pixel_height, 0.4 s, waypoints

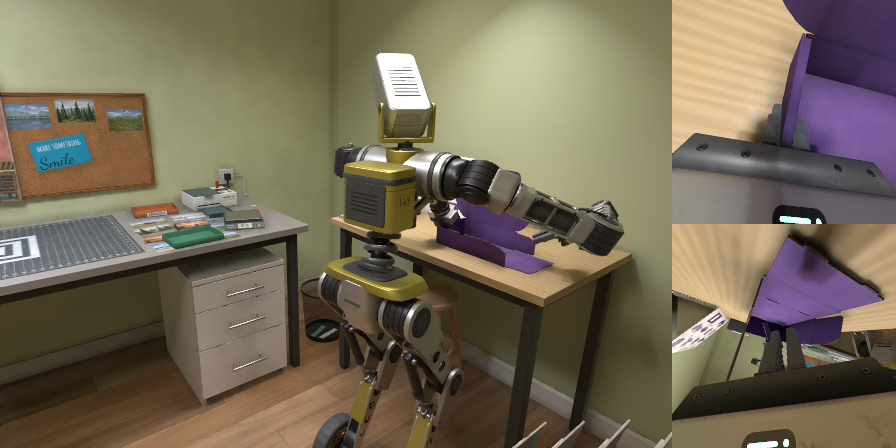R 659 441 1322, -59 57 57, -36 45 -82, 9. L 450 506 1572, 45 83 33, 59 0 -81, 9. Base. Camera 531, 0 29 96, 100 -1 0

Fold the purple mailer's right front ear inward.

R531237098514464459501 L451233022501499499496 B500500500
